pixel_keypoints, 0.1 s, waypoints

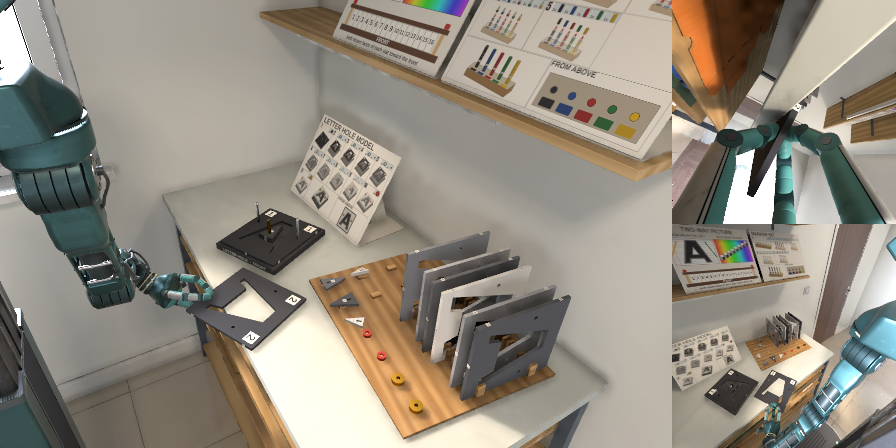R -341 191 1274, 98 12 -16, 1 -83 -55, 2, tips 0 -15 153, 5 3 151, -6 3 150. Base. Camera 1713, 1 -83 -55

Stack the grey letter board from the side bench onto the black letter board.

R330595500373617508370591492t500535475i466480464m533481467 B500500500
